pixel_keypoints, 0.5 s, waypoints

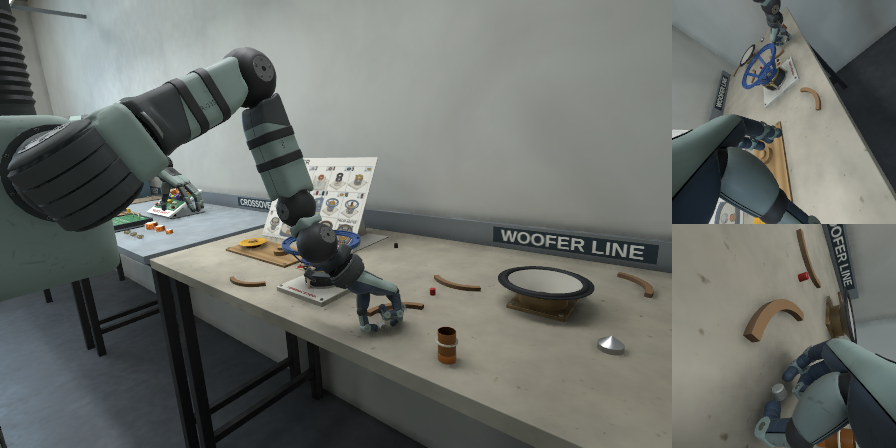R 89 190 687, 21 98 -8, 92 -16 36, 14, tips 14 21 91, 14 58 91, 5 37 63, -8 34 56. L -433 -42 1063, 8 97 24, -92 -2 40, 81, tips 13 18 100, 17 -93 103, 3 -97 101, -11 -97 98. Base. Camera 351, -7 -97 -23

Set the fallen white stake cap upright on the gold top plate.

R534560500542661503554655498t500504500i500493500m500500499r500500500 L336411500t500500500i500497498m500501500r500499500 B500500500
